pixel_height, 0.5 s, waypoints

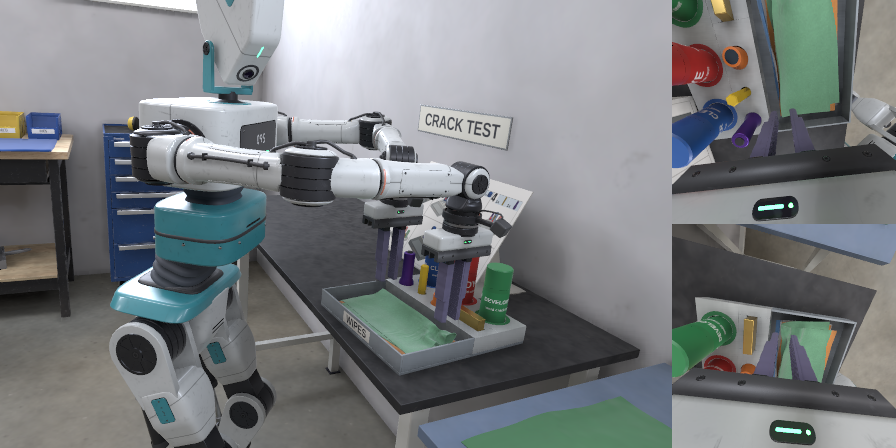R 245 415 877, 0 100 0, -88 0 -48, 22. L 146 414 1057, 0 100 0, -87 0 -49, 22. Base. Camera 489, 2 28 96, 100 -8 0

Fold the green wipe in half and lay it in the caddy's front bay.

R447278146500500500528 L385244146500500500528 B500500500
